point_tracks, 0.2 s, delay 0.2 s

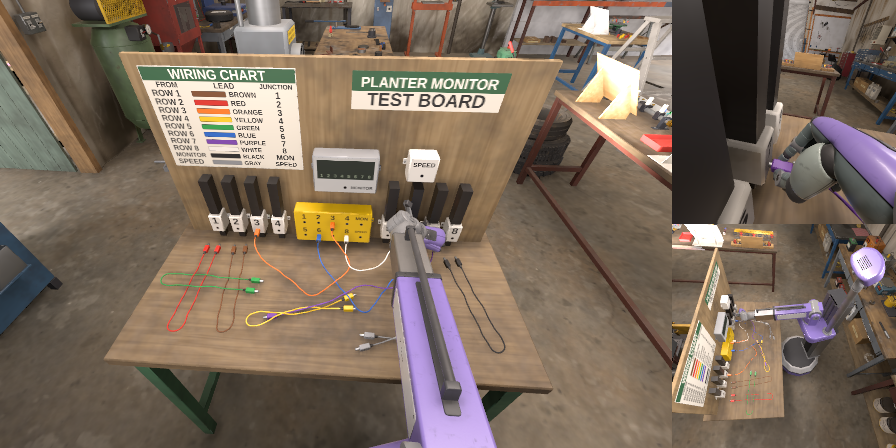R 332 56 1061, 15 28 95, 98 10 -19, 0, tips 13 39 121, 16 62 122, 7 32 70, -8 28 64, -17 31 56. Base. Camera 1692, 0 -74 -67
0: (435.3, 230.1, 0.948)
1: (426.8, 238.7, 1.063)
2: (432.7, 239.3, 1.059)
3: (0.013, 0.039, 0.121)
4: (0.016, 0.062, 0.122)
5: (0.007, 0.032, 0.070)
6: (-0.008, 0.028, 0.064)
7: (-0.017, 0.031, 0.056)
base: (0.000, 0.000, 0.000)

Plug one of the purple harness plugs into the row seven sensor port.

0: (438.6, 228.5, 0.954)
1: (426.2, 236.5, 1.070)
2: (432.0, 237.8, 1.068)
3: (0.022, 0.069, 0.104)
4: (0.023, 0.026, 0.106)
6: (-0.008, 0.028, 0.063)
7: (-0.017, 0.031, 0.057)
